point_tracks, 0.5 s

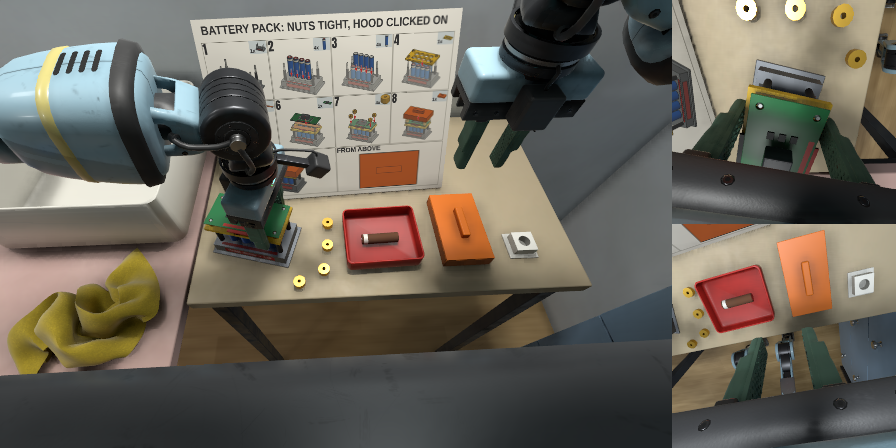R 176 -83 380, -1 53 85, 100 -4 3, 35. L -106 -4 504, 0 53 85, -21 83 -51, 69. Base. Head -3 58. Camera 1298, 0 -54 -84
0: (533.5, 58.6, 0.279)
1: (457.4, 155.7, 0.380)
2: (502.0, 154.0, 0.381)
10: (252.6, 170.9, 0.402)
11: (259.7, 244.6, 0.481)
12: (277.6, 198.7, 0.527)
base: (0.000, 0.000, 0.000)
head: (-0.051, 1.006)

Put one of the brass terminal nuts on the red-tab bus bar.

10: (251.7, 172.8, 0.403)
11: (259.8, 243.6, 0.485)
12: (276.0, 202.0, 0.526)
head: (-0.050, 1.004)
